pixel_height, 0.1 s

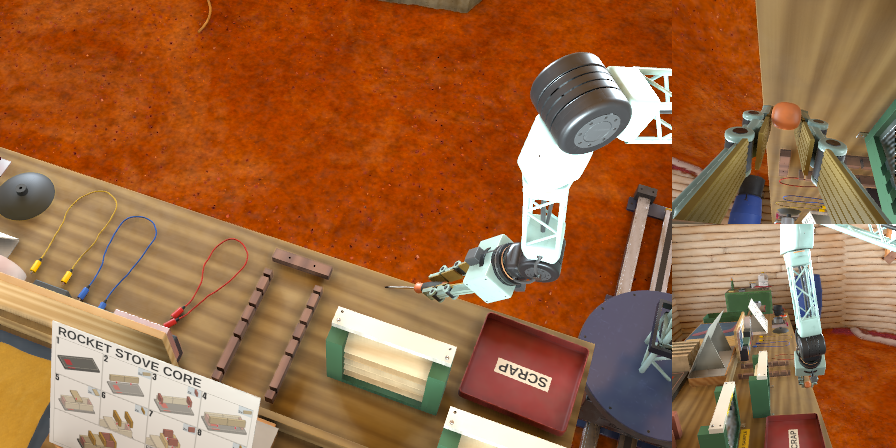R 234 1716 954, -53 81 25, -42 0 -91, 30. Base. Camera 1822, 0 84 55, 100 0 0

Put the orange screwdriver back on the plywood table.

R441295068500500498494 B500500500
